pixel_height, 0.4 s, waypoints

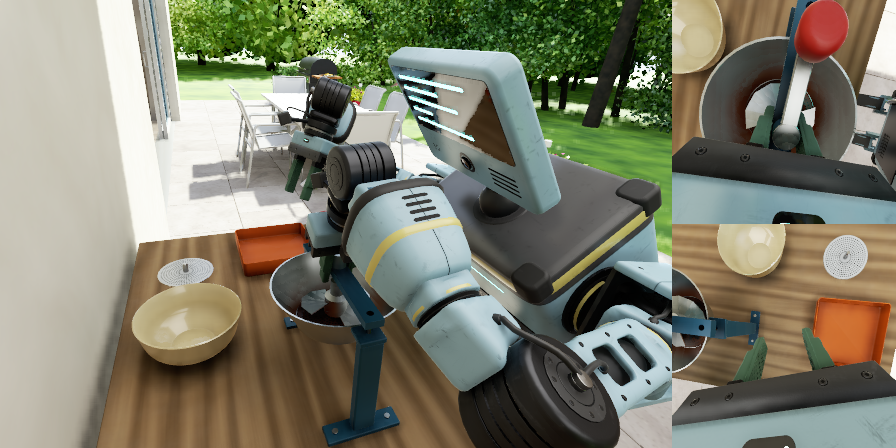R -70 296 782, -31 91 -27, -62 2 78, 50. L 15 343 536, -11 94 32, 94 0 34, 28. Base. Camera 544, 2 43 90, 100 -4 0

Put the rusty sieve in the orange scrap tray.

R298191248500499500500 L339222294500500500472
